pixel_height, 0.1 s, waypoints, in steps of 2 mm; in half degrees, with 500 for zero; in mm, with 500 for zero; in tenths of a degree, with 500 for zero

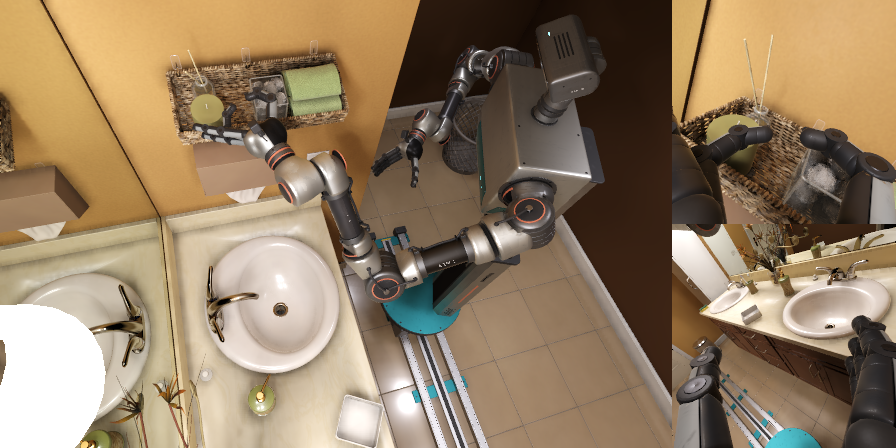R 315 1153 828, -48 28 -83, -77 32 55, 126, tips 0 -75 145, 23 74 147, 0 74 147, -23 74 147. L -145 679 663, -61 -16 78, 78 -33 54, 24, tips 0 24 129, 23 -102 129, 0 -18 131, -23 -102 129. Base. Camera 2271, 9 87 48, 100 -10 0

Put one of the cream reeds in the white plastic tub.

R394175559500500500500m500500500r500500500 L227077818512495496495t500498499i500500500m500503499r500500500 B500500500
